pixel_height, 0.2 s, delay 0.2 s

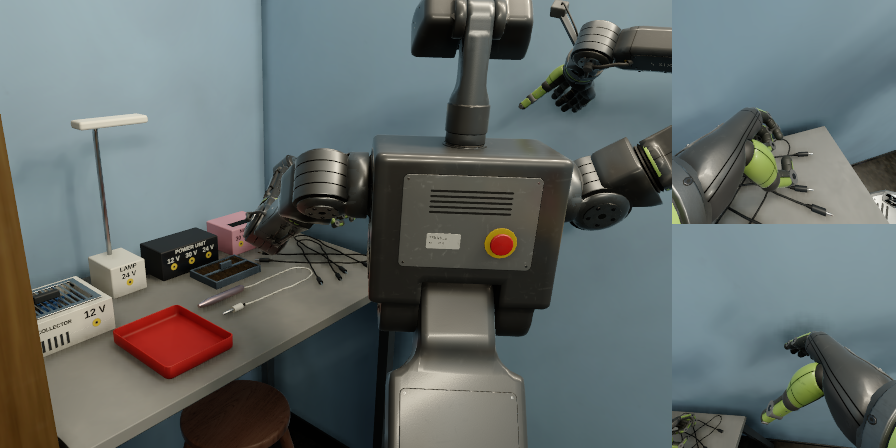R 424 128 1146, -42 67 62, 79 -7 61, 96, tips 15 -12 123, 21 106 124, 4 106 125, -13 107 122, -28 104 102. L 45 505 1416, 44 84 -32, -62 2 -79, 15, tips 17 -25 106, 18 -68 107, 6 -44 73, -10 -40 65, -21 -39 59. Base. Camera 624, 1 33 94, 100 -2 0

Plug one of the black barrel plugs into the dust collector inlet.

R541100496500500500500 L352246050505521509504t500503501i500497501m500500501r500500500l500500501 B500500500
